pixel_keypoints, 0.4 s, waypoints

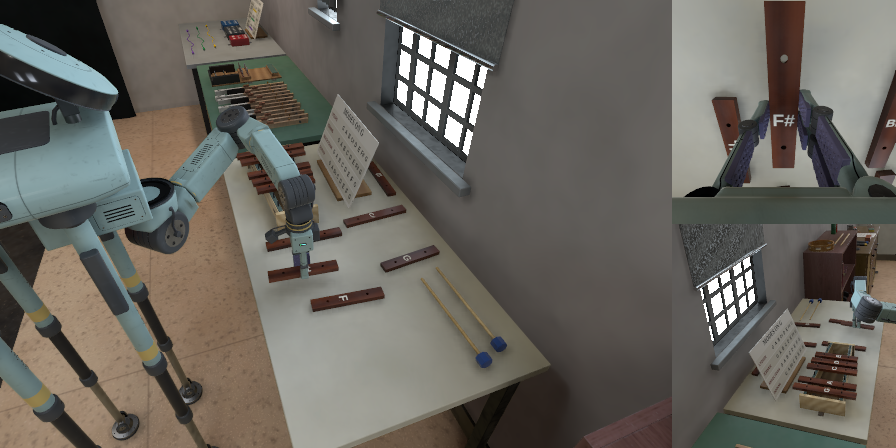R -88 116 1055, 1 77 64, -23 -62 75, 31. Base. Camera 819, -1 -77 -63

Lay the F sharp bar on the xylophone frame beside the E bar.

R460487521466541531462535506
